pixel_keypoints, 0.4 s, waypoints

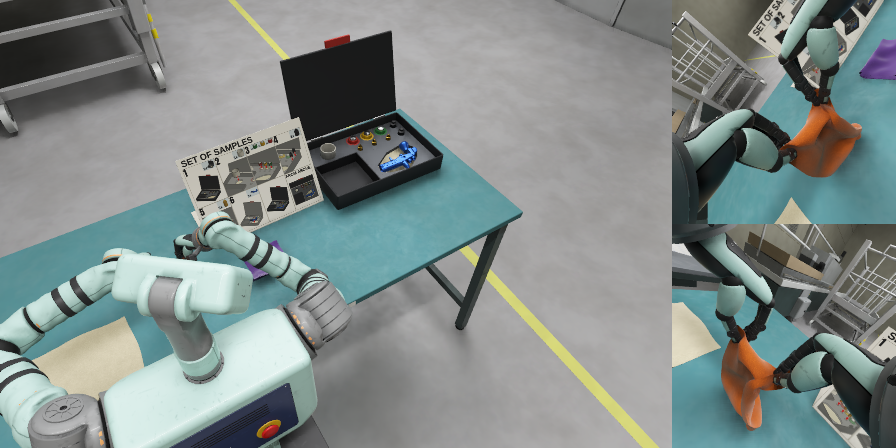R -412 105 1253, -27 78 57, -77 -53 36, 0, tips 11 38 104, 14 45 106, 3 44 105. L -481 141 1223, 4 66 75, 26 71 -65, 0, tips 15 -37 102, 18 -49 105, 4 -46 104. Base. Camera 1180, 0 -66 -75

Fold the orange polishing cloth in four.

R354531496352585496348579496t504516493i502485494m501494497 L304564494319611492319598497t500488495i499513495m500502498
